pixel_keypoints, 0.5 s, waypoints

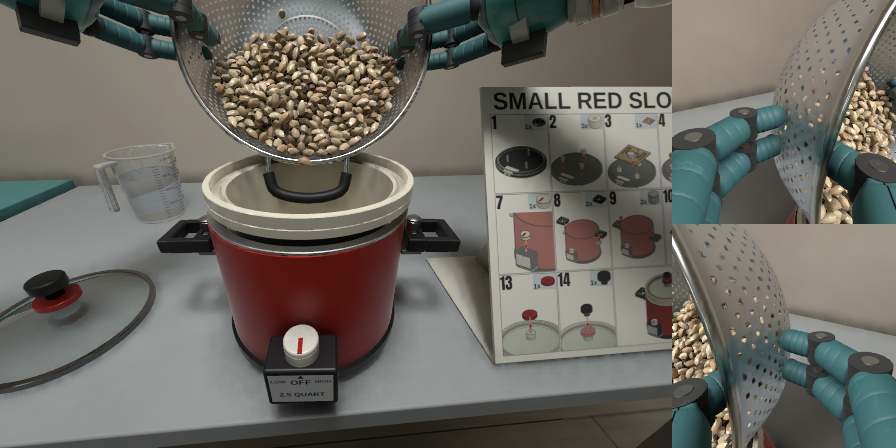R 83 -203 306, -70 -11 70, 71 -18 68, 0, tips 0 -12 144, 12 5 145, -12 4 145. L -148 -202 282, 60 -16 79, 80 11 -59, 0, tips 0 10 145, 12 -7 145, -12 -7 145. Base. Head -4 29. Camera 272, 0 -87 -48

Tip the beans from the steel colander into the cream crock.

R701176483568239477576245478t500526485i500480489m500481489 L186135469363213474356219466t500473483i500521488m500520489 B500500500
